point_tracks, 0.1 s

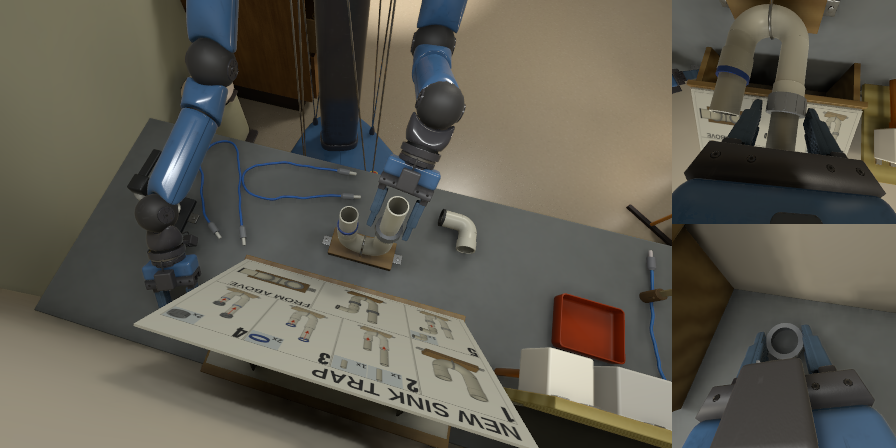R -329 190 721, 8 95 31, -99 10 -5, 49. L 100 3 627, -32 88 34, 91 38 -15, 59. Base. Camera 767, 0 -37 -93
0: (168.8, 260.5, 0.684)
1: (198.3, 309.5, 0.723)
2: (165.7, 313.2, 0.720)
10: (413.9, 164.2, 0.586)
11: (408.4, 233.0, 0.621)
12: (368.8, 216.7, 0.633)
base: (0.000, 0.000, 0.000)

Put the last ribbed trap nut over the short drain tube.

0: (168.8, 260.7, 0.684)
1: (196.5, 309.8, 0.723)
2: (167.6, 313.1, 0.720)
10: (395.8, 160.6, 0.589)
11: (409.4, 226.7, 0.626)
12: (367.0, 223.6, 0.628)
